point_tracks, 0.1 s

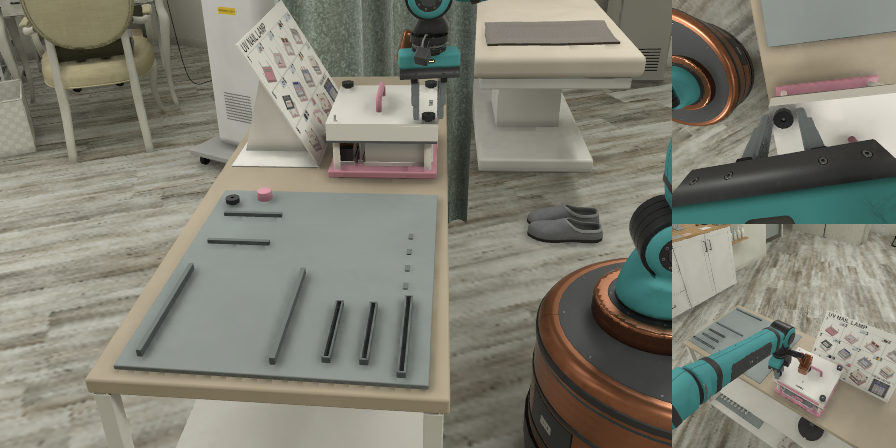R 178 -216 1346, 5 87 48, -100 3 5, 35. Camera 610, -5 -87 -48
0: (427.9, 49.5, 1.288)
1: (441.6, 110.6, 1.345)
2: (412.9, 111.8, 1.347)

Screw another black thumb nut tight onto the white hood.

0: (428.2, 49.3, 1.289)
1: (438.4, 108.0, 1.358)
2: (415.7, 114.2, 1.334)
